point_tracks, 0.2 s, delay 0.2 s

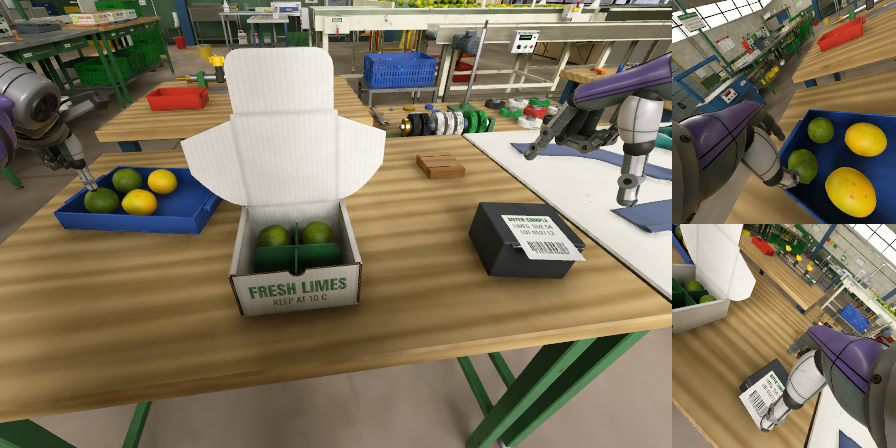R 287 -64 356, 0 79 62, -39 -57 72, 72, tips 15 -12 123, 15 106 124, 6 43 75, -10 41 66. L -470 -90 549, -6 68 73, 74 52 -43, 35, tips 15 -12 124, 16 -80 125, 6 -43 74, -10 -40 66. Base. Head -8 38. Camera 363, 0 -79 -62
0: (635.9, 57.4, 0.282)
1: (613.9, 188.6, 0.323)
2: (539.1, 154.8, 0.389)
3: (0.015, -0.012, 0.123)
4: (0.015, 0.106, 0.124)
5: (0.006, 0.043, 0.075)
6: (-0.010, 0.041, 0.066)
10: (39.2, 113.3, 0.461)
11: (88.3, 181.4, 0.537)
12: (77.3, 168.1, 0.561)
13: (0.015, -0.012, 0.124)
14: (0.016, -0.080, 0.125)
15: (0.006, -0.043, 0.074)
16: (-0.010, -0.040, 0.066)
base: (0.000, 0.000, 0.000)
head: (-0.139, 0.663)

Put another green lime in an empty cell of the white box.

0: (636.2, 57.8, 0.282)
1: (613.9, 188.8, 0.323)
2: (539.4, 155.2, 0.389)
3: (0.015, -0.011, 0.123)
10: (44.8, 121.0, 0.470)
11: (92.4, 187.3, 0.545)
12: (81.0, 173.3, 0.569)
13: (0.015, -0.010, 0.124)
14: (0.015, -0.083, 0.125)
head: (-0.141, 0.665)
